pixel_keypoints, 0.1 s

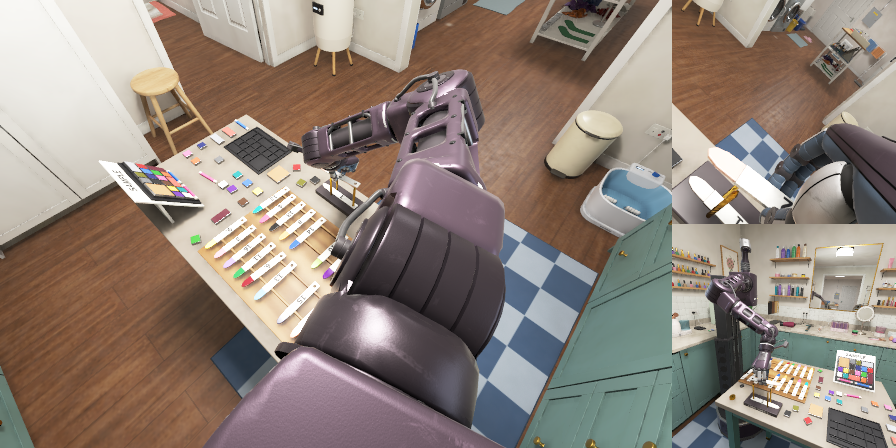R 6 -132 803, -3 52 85, 59 -68 44, 14, tips 12 26 105, 20 52 105, 6 53 105, -8 35 47, -18 35 43. Base. Head -64 56. Camera 706, 0 -56 -83

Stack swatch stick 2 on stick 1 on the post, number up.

R504372511501424515505419506t501511497i499495499m500495498r500500500l500499501 B500500500 E500500
